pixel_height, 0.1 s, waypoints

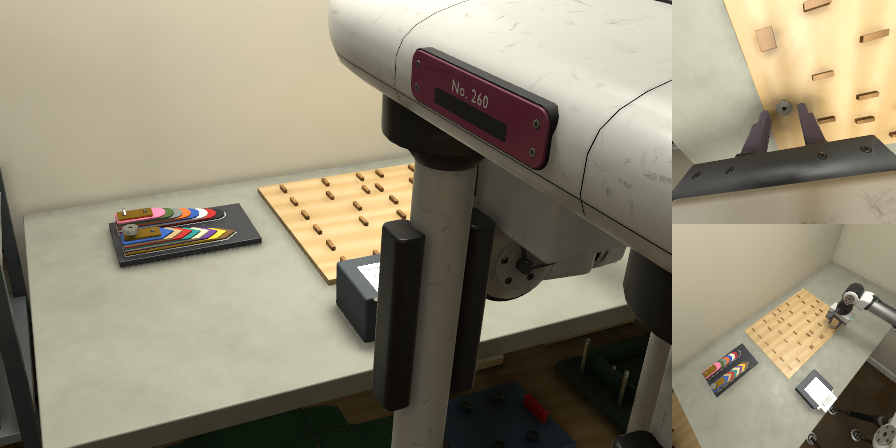R 340 567 1181, 0 100 -1, -37 0 93, 38. Base. Camera 620, 0 45 89, 100 -1 0

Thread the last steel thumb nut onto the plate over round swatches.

R523218032500501500500 B500500500
